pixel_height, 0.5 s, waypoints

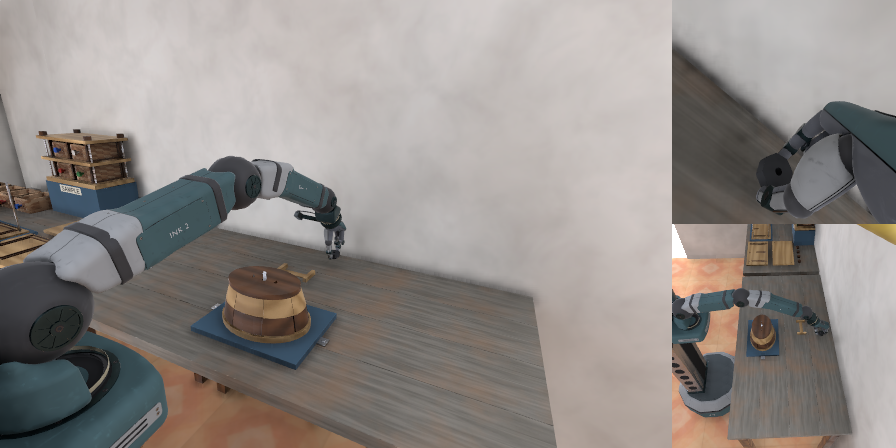R 10 468 1038, 0 100 0, 45 -1 89, 20, tips 15 21 124, 15 69 125, 7 44 66. Base. Camera 514, 1 34 94, 100 -3 0

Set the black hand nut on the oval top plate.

R334244070499501501486t501513497i502487497m500501496 B500500500
